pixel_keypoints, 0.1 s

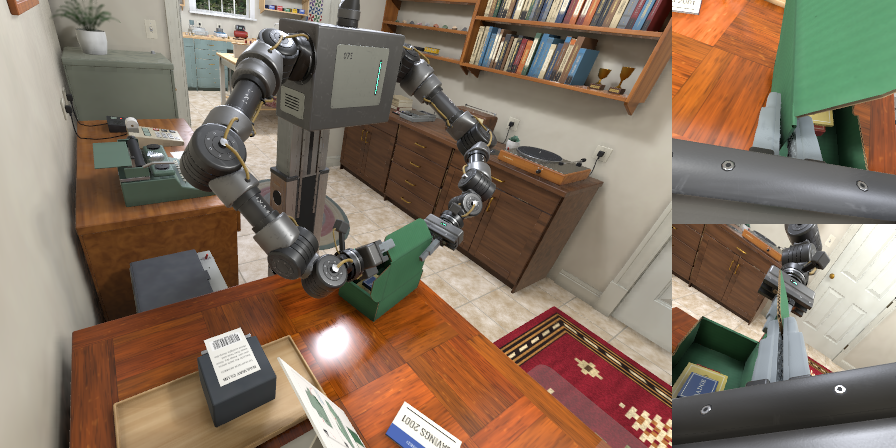R 124 50 807, 71 -27 65, 59 -28 -76, 2. L 234 85 929, -70 66 -28, -67 -46 59, 8. Base. Camera 668, 13 -85 -52

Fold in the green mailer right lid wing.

R514558515546535509549531516 L609502499580541497586547502 B500500500
